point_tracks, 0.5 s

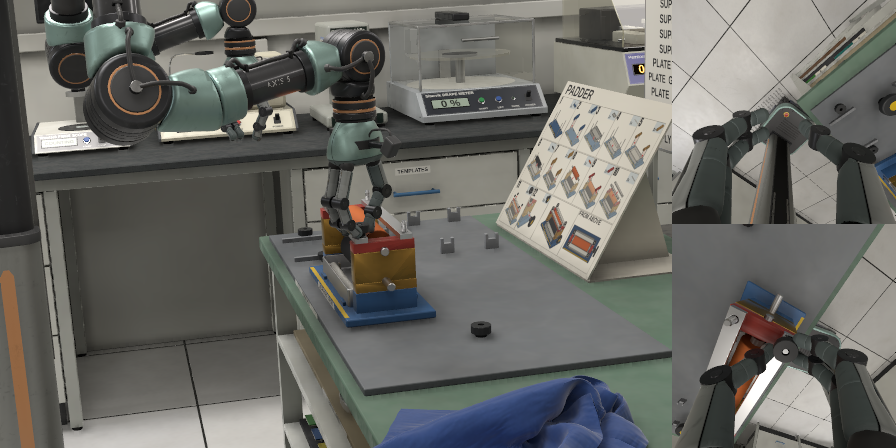R 33 0 1565, 5 97 23, -73 19 -66, 17, tips 0 -17 145, 12 18 146, -12 16 146. L -174 -178 2165, 5 97 23, 83 8 -55, 32, tips 0 25 146, 12 -24 147, -12 -24 147. Base. Camera 1332, -5 -97 -23
0: (354.7, 138.1, 1.537)
1: (368.1, 220.6, 1.577)
2: (349.2, 225.7, 1.553)
3: (0.000, -0.017, 0.145)
4: (0.012, 0.018, 0.146)
5: (-0.012, 0.016, 0.146)
10: (240.7, 68.6, 2.137)
11: (256.0, 131.4, 2.150)
12: (234.6, 130.4, 2.179)
13: (0.000, 0.025, 0.146)
14: (0.012, -0.024, 0.147)
15: (-0.012, -0.024, 0.147)
base: (0.000, 0.000, 0.000)

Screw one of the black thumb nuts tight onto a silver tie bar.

0: (354.4, 138.2, 1.537)
1: (369.2, 219.8, 1.580)
2: (348.2, 226.5, 1.548)
3: (0.000, -0.022, 0.145)
4: (0.012, 0.022, 0.146)
5: (-0.012, 0.020, 0.146)
10: (240.8, 68.6, 2.137)
11: (255.9, 131.5, 2.150)
12: (234.6, 130.4, 2.179)
14: (0.012, -0.025, 0.147)
